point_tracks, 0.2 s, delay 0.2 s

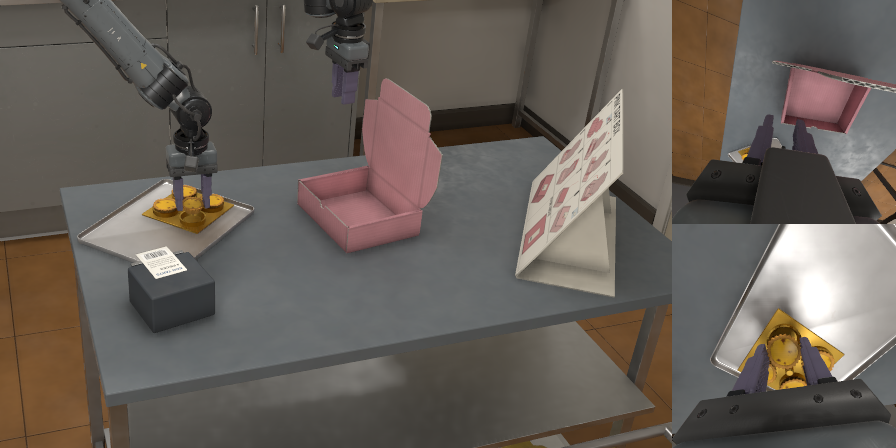R -294 -46 1907, -6 86 51, -95 11 -30, 45. L 16 -274 1961, -7 86 51, 48 48 -73, 30. Base. Camera 1006, 6 -86 -51
0: (190.5, 147.8, 1.846)
1: (207.2, 198.8, 1.917)
2: (175.8, 202.1, 1.898)
10: (346.8, 38.8, 1.900)
11: (348.5, 97.8, 1.943)
12: (336.8, 88.8, 1.980)
base: (0.000, 0.000, 0.000)

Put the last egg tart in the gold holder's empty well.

0: (190.5, 152.4, 1.851)
1: (206.6, 203.1, 1.921)
2: (176.4, 206.3, 1.903)
10: (346.7, 38.7, 1.900)
11: (348.4, 97.8, 1.943)
12: (336.7, 88.8, 1.980)
